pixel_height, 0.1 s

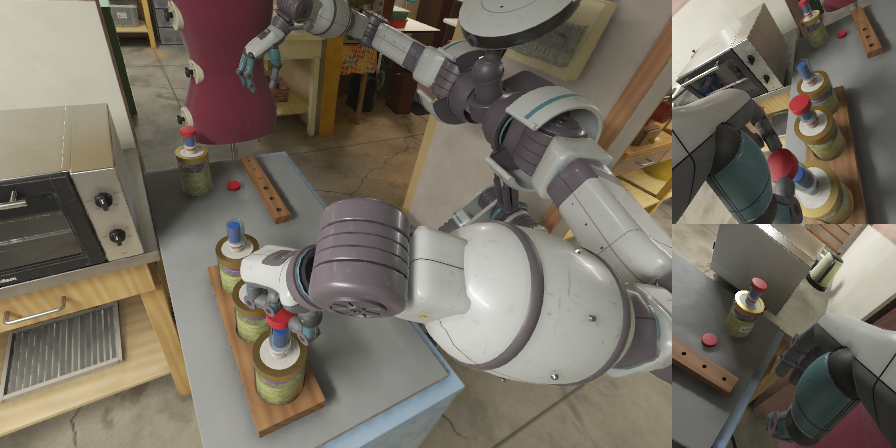R -191 416 1144, 0 100 1, -86 0 -51, 47, tips 22 24 153, 34 91 155, 9 92 155. L -33 437 297, 0 100 0, 79 0 -62, 21, tips 24 -30 133, 26 -87 135, 9 -55 81. Camera 673, 7 64 76, 99 -11 0

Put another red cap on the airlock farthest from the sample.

R261084257500500500501t500500500i500500500 L278320226501500502496t500499500i501504499m500500500
